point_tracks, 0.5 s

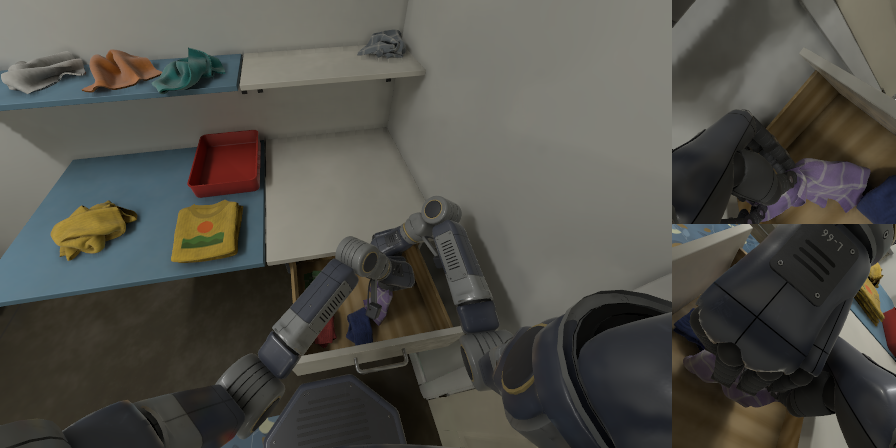R 135 115 741, 1 54 84, -98 15 -8, 0, tips 19 44 123, 20 59 124, 8 53 126, -13 50 121, -27 52 109. L 151 172 691, -3 47 88, -100 2 -5, 0, tips 13 -33 124, 17 -47 124, 4 -46 126, -12 -47 122, -27 -49 109. Base. Head -10 52. Camera 1410, -1 -61 -79
0: (388.2, 243.1, 0.640)
1: (384.8, 262.1, 0.741)
2: (378.1, 263.2, 0.740)
3: (0.019, 0.044, 0.123)
4: (0.020, 0.059, 0.124)
5: (0.008, 0.053, 0.126)
6: (-0.013, 0.050, 0.121)
7: (-0.027, 0.052, 0.109)
10: (402.2, 273.3, 0.585)
11: (387.0, 286.7, 0.690)
12: (394.3, 286.4, 0.691)
13: (0.013, -0.033, 0.124)
14: (0.017, -0.047, 0.124)
15: (0.004, -0.046, 0.126)
16: (-0.012, -0.047, 0.122)
17: (-0.027, -0.049, 0.109)
base: (0.000, 0.000, 0.000)
head: (-0.174, 0.906)

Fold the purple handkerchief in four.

0: (394.0, 242.5, 0.645)
1: (391.4, 261.3, 0.746)
2: (384.8, 262.6, 0.745)
3: (0.021, 0.080, 0.101)
4: (0.020, 0.040, 0.116)
5: (0.005, 0.039, 0.119)
10: (409.1, 272.7, 0.590)
11: (394.4, 286.0, 0.695)
12: (401.7, 285.6, 0.696)
13: (0.017, -0.052, 0.117)
14: (0.020, -0.036, 0.119)
15: (0.004, -0.041, 0.123)
